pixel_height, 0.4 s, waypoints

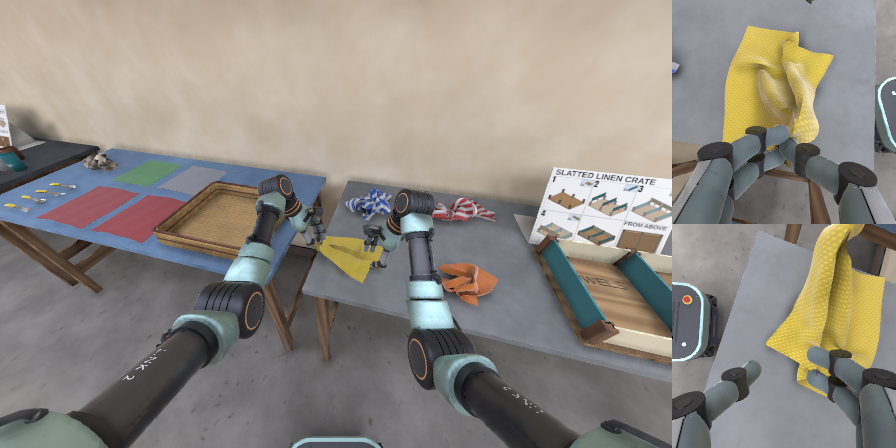R 113 545 454, -32 94 11, -9 -14 99, 41, tips 0 -29 146, 12 29 147, -12 28 147. L -56 544 531, 46 89 8, -17 17 -97, 0, tips 0 5 142, 12 -4 144, -12 -5 145. Base. Head 0 42. Camera 671, 0 67 74, 100 0 0

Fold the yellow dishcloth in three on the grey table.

R371255126500500501499t500500500i500500500m500500500 L319237126500500500500t500479487i500515492m500518491
